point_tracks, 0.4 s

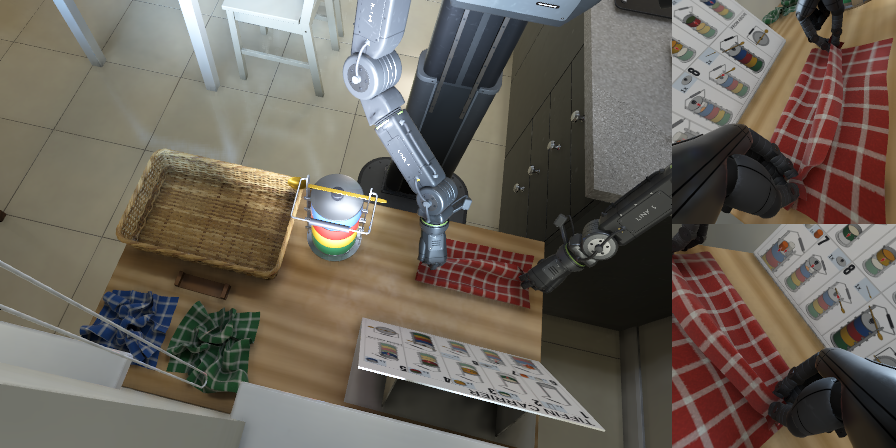R 236 81 1115, -2 29 96, 9 95 -29, 0, tips 16 39 103, 20 50 106, 5 43 104, -8 36 47, -18 35 43. L 467 130 1103, -1 29 96, 79 -58 19, 0, tips 13 -36 103, 20 -47 105, 5 -45 105, -8 -36 47, -18 -35 43. Base. Camera 1069, 4 -42 -91
0: (442.6, 243.8, 1.000)
1: (430.1, 252.0, 1.118)
2: (431.3, 259.9, 1.112)
3: (0.016, 0.039, 0.103)
4: (0.020, 0.050, 0.106)
5: (0.005, 0.043, 0.104)
6: (-0.008, 0.036, 0.047)
7: (-0.018, 0.035, 0.043)
10: (549.5, 266.5, 0.988)
11: (529.4, 273.8, 1.105)
12: (523.5, 278.7, 1.101)
13: (0.013, -0.036, 0.103)
14: (0.020, -0.047, 0.105)
15: (0.005, -0.045, 0.105)
16: (-0.008, -0.036, 0.047)
17: (-0.018, -0.035, 0.043)
base: (0.000, 0.000, 0.000)

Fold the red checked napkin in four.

0: (443.1, 239.1, 1.012)
1: (430.7, 247.7, 1.130)
2: (431.9, 255.5, 1.124)
3: (0.014, 0.045, 0.100)
4: (0.018, 0.041, 0.103)
5: (0.005, 0.041, 0.103)
6: (-0.009, 0.035, 0.047)
10: (548.7, 261.6, 1.000)
11: (529.0, 269.4, 1.117)
12: (523.2, 274.2, 1.113)
13: (0.014, -0.043, 0.100)
14: (0.019, -0.042, 0.103)
15: (0.005, -0.041, 0.103)
16: (-0.009, -0.036, 0.047)
